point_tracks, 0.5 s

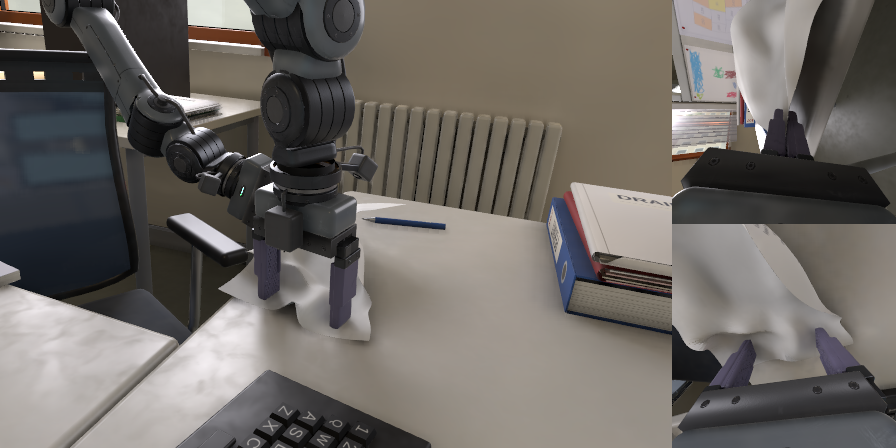R -36 81 551, -4 91 40, 85 25 -47, 84. L -36 -3 744, 86 49 -15, -39 81 44, 6. Base. Camera 291, 7 -93 -36
0: (304.5, 194.1, 0.503)
1: (264.8, 282.8, 0.576)
2: (343.3, 313.2, 0.527)
10: (242.9, 181.7, 0.762)
11: (307.6, 228.0, 0.749)
12: (314.1, 213.5, 0.738)
base: (0.000, 0.000, 0.000)

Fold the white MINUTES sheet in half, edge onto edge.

0: (302.8, 196.3, 0.502)
1: (259.9, 283.4, 0.577)
2: (345.6, 316.9, 0.524)
10: (242.6, 181.4, 0.762)
11: (307.8, 226.1, 0.748)
12: (312.8, 215.0, 0.740)
